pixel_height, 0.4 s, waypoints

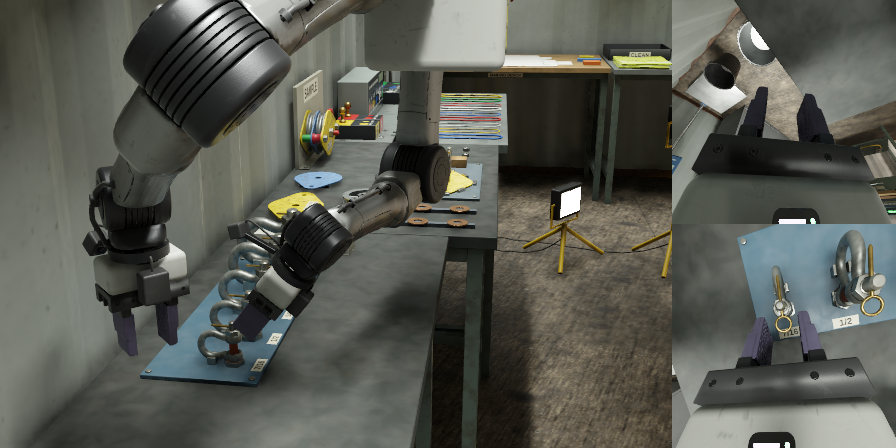R -134 516 1147, -60 79 15, 24 0 97, 34. L -231 427 912, 1 100 0, 83 -1 56, 38. Base. Camera 597, -1 31 95, 100 2 0

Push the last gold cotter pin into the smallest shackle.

R275277151500500500500 L147335170 B500500500
